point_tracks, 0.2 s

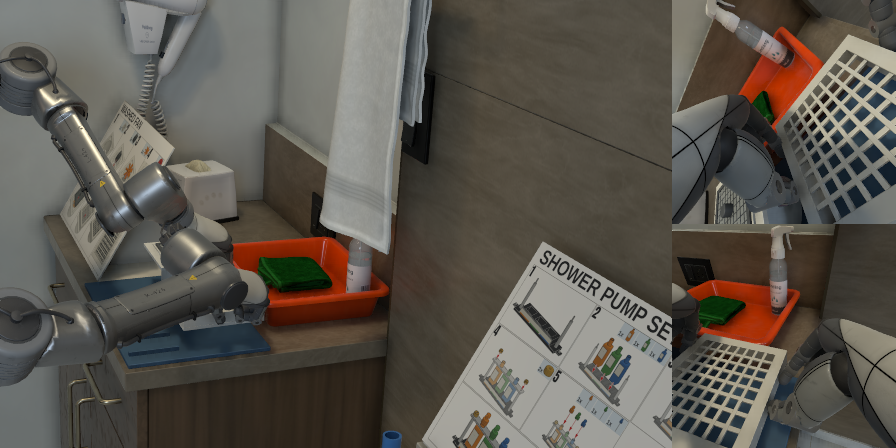R -176 155 1850, -26 61 75, 92 -9 39, 11, tips 15 32 134, 16 70 136, 7 47 81, -11 43 72. L -239 102 1989, -19 78 60, -91 9 -40, 19, tips 15 -26 134, 16 -75 135, 7 -47 80, -11 -44 71. Base. Camera 818, 6 -95 -32
0: (245.3, 273.9, 1.760)
1: (222.5, 315.8, 1.844)
2: (239.8, 313.5, 1.856)
3: (0.015, 0.032, 0.134)
4: (0.016, 0.070, 0.136)
5: (0.007, 0.047, 0.081)
6: (-0.011, 0.043, 0.072)
10: (211.6, 228.0, 1.917)
11: (193.4, 280.2, 1.981)
12: (213.8, 277.8, 1.997)
13: (0.015, -0.026, 0.134)
14: (0.016, -0.075, 0.135)
15: (0.007, -0.047, 0.080)
16: (-0.011, -0.044, 0.071)
base: (0.000, 0.000, 0.000)

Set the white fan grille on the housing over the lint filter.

0: (243.8, 245.9, 1.765)
1: (220.3, 288.2, 1.849)
2: (237.2, 286.2, 1.861)
3: (0.015, 0.031, 0.135)
4: (0.017, 0.068, 0.136)
6: (-0.010, 0.043, 0.071)
10: (211.8, 203.6, 1.912)
11: (193.2, 256.3, 1.977)
12: (213.1, 254.4, 1.992)
13: (0.015, -0.027, 0.134)
15: (0.007, -0.047, 0.079)
16: (-0.011, -0.044, 0.070)
